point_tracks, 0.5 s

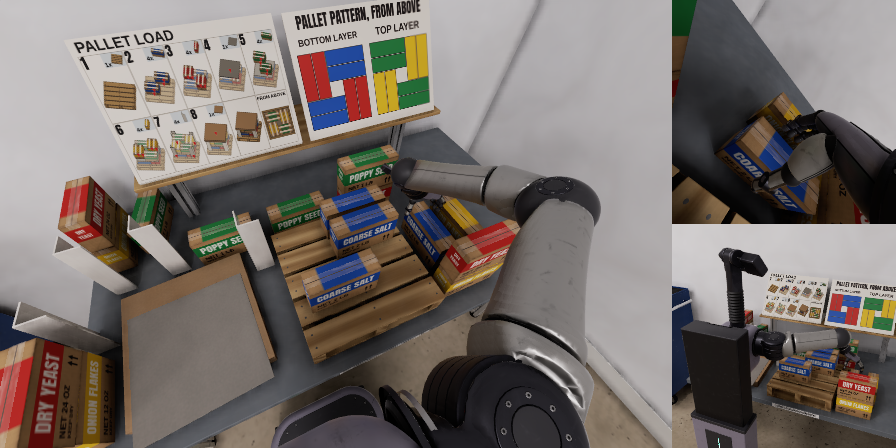R 244 -46 778, 0 61 80, 92 -30 23, 74, tips 13 -4 105, 17 83 105, 3 83 106, -11 83 102. Base. Head -23 53. Camera 730, 0 -60 -80
0: (431.5, 176.1, 0.682)
1: (405.6, 211.9, 0.767)
2: (433.4, 202.4, 0.788)
3: (0.013, -0.004, 0.105)
4: (0.017, 0.083, 0.105)
5: (0.003, 0.083, 0.106)
6: (-0.011, 0.083, 0.102)
base: (0.000, 0.000, 0.000)
head: (-0.401, 0.921)

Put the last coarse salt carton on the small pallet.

0: (448.4, 187.2, 0.660)
1: (419.3, 222.3, 0.746)
2: (447.7, 212.6, 0.767)
3: (0.013, -0.004, 0.104)
4: (0.017, 0.082, 0.106)
6: (-0.011, 0.084, 0.102)
